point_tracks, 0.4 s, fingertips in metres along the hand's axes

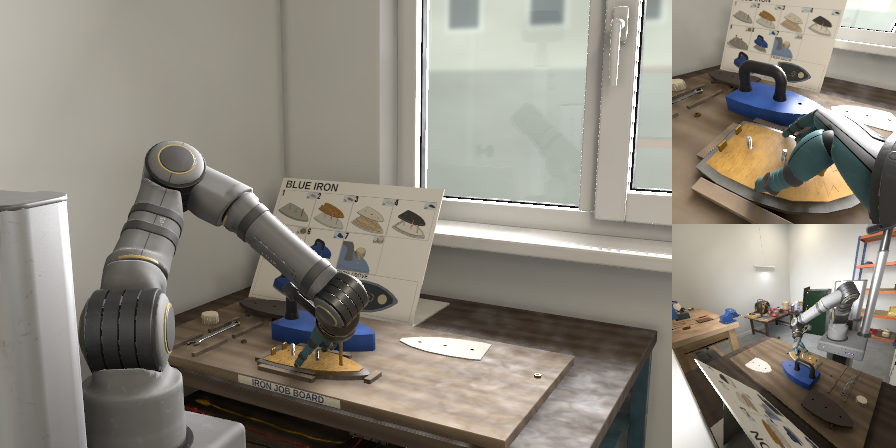R -37 221 1253, -50 72 48, 55 -16 82, 46, tips 13 -1 105, 13 77 106, 5 38 53. Base. Camera 498, -1 -98 -19
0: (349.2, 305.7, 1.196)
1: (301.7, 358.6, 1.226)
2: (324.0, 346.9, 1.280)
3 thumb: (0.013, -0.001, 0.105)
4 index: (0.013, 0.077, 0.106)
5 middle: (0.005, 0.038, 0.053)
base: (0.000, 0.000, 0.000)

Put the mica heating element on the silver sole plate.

0: (349.2, 305.8, 1.196)
1: (300.1, 359.5, 1.222)
2: (325.5, 346.2, 1.284)
3 thumb: (0.013, -0.008, 0.104)
4 index: (0.013, 0.086, 0.105)
5 middle: (0.005, 0.036, 0.062)
